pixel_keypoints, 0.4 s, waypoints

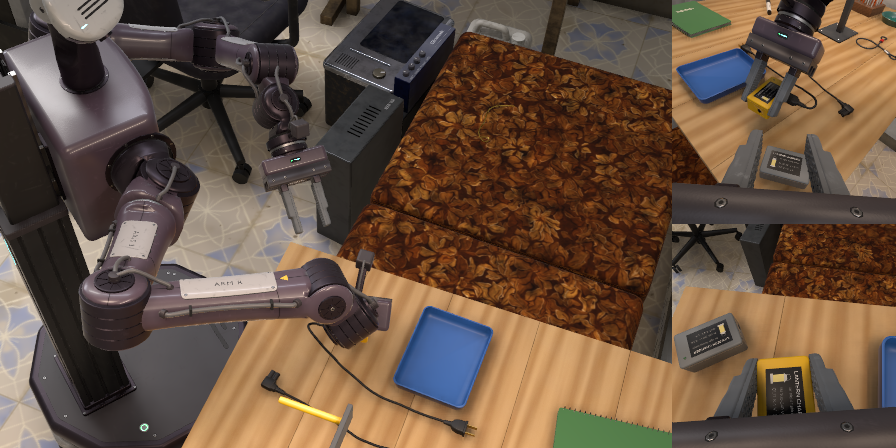R 39 133 1573, 9 -4 100, 99 12 -8, 45. L -41 -2 1572, 30 95 -8, -93 27 -26, 39. Camera 1386, 0 -61 -79

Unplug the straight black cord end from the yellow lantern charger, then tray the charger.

R474629486479606487508628483 L454396500
